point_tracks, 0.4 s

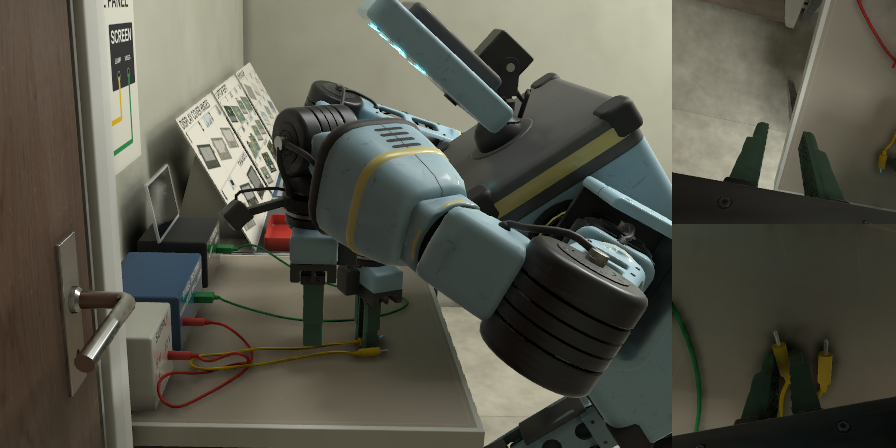R 45 167 1085, -3 95 30, 44 28 -85, 12. L -25 113 805, -3 96 29, -1 -29 96, 31. Base. Camera 1289, 2 -96 -29
0: (369.0, 259.5, 1.049)
1: (360.0, 331.2, 1.098)
2: (370.3, 340.0, 1.071)
10: (314.2, 221.4, 0.770)
11: (312.9, 316.1, 0.830)
12: (311.8, 335.7, 0.781)
base: (0.000, 0.000, 0.000)

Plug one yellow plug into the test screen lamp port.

0: (368.5, 252.0, 1.047)
1: (361.4, 325.8, 1.091)
2: (367.9, 331.2, 1.074)
10: (314.0, 221.3, 0.770)
11: (312.7, 316.0, 0.829)
12: (311.5, 335.6, 0.781)
